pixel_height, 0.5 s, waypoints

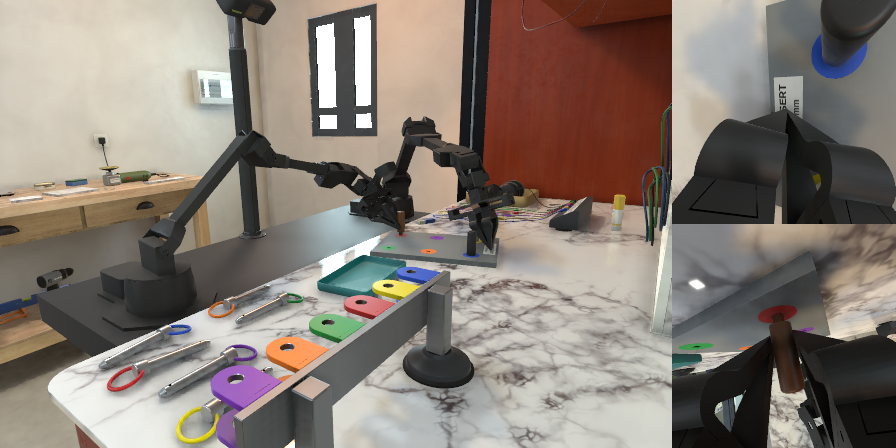R 162 270 1079, 63 60 -49, 61 0 79, 19. L 349 288 928, 21 92 -33, -72 37 59, 0. Camera 312, -1 24 97, 100 3 0

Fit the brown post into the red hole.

R399224039499500500490 L489244024
